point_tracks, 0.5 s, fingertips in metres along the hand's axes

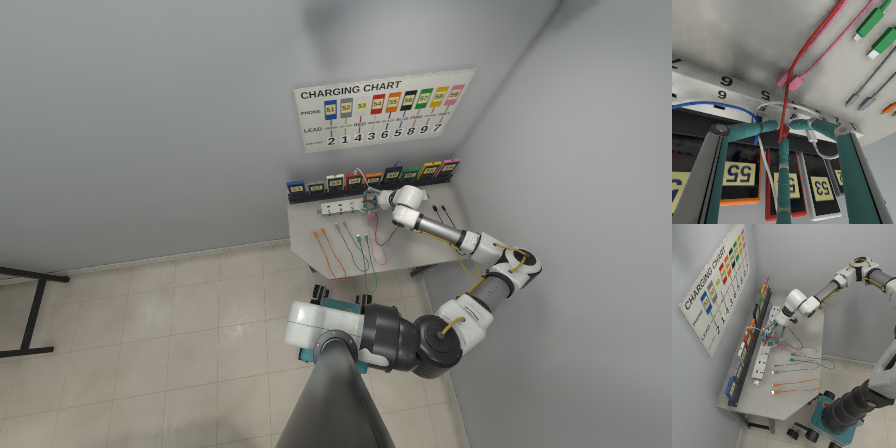R 142 -102 1135, -39 -5 92, -92 5 -39, 22, tips 0 -17 199, 15 9 199, -15 9 199. Base. Camera 1080, 0 -36 -93
0: (381.2, 199.5, 1.025)
1: (370.3, 200.4, 1.143)
2: (362.3, 200.5, 1.127)
3 thumb: (0.000, -0.017, 0.199)
4 index: (0.015, 0.009, 0.199)
5 middle: (-0.015, 0.009, 0.199)
base: (0.000, 0.000, 0.000)

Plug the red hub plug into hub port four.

0: (380.7, 199.4, 1.028)
1: (369.7, 201.8, 1.147)
2: (362.0, 199.0, 1.130)
4 index: (0.014, 0.009, 0.200)
5 middle: (-0.014, 0.009, 0.200)
